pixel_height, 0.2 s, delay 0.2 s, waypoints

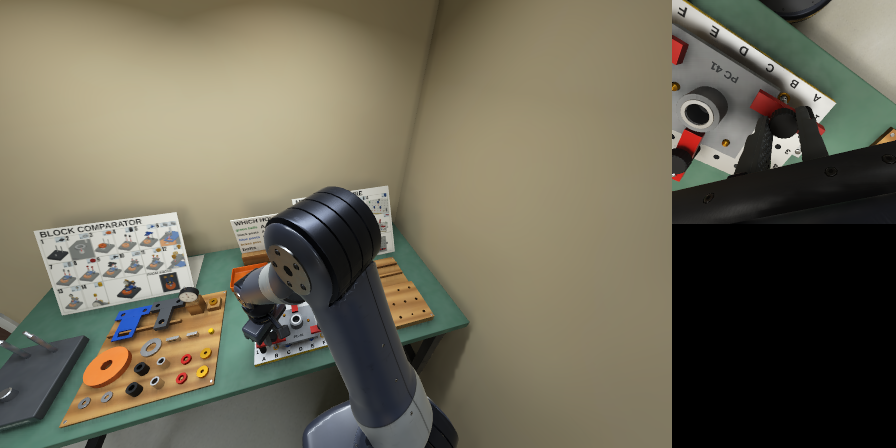R -181 642 308, 0 100 0, -42 0 -91, 26. Base. Camera 706, 0 61 79, 100 0 0

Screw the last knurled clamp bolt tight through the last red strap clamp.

R271335063501499500509 B500500500
